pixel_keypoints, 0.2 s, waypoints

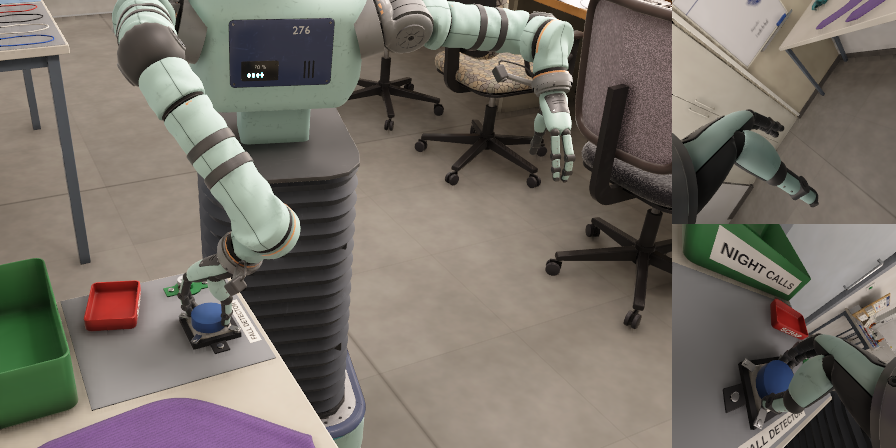R -192 134 1117, -4 86 51, -89 -26 37, 46, tips 11 9 104, 17 67 105, 3 68 105. L 354 -104 1264, -4 86 51, -21 -51 84, 81, tips 13 10 103, 18 -89 104, 3 -89 105. Base. Camera 718, 4 -86 -51

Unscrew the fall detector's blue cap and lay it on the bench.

R368530500389632512355632488t505537489i499476494m500487497 L721306500695388500721427500 B500500500
